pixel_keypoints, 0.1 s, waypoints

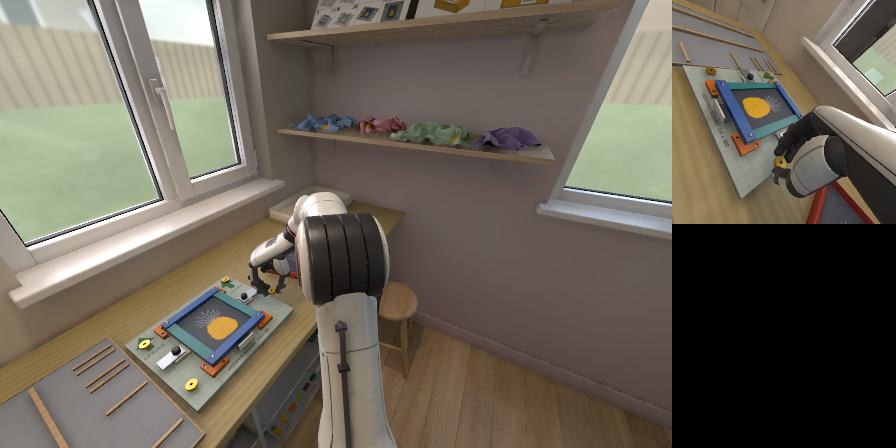R -201 203 816, 0 87 49, -100 0 0, 17, tips 21 48 176, 34 87 177, 8 87 177, -14 57 85, -30 57 77. Base. Camera 1452, 0 -87 -49

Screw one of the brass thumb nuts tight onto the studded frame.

R425552471435598474427599469t501509497i499495498m500496498r499501495l500502496 B500500500
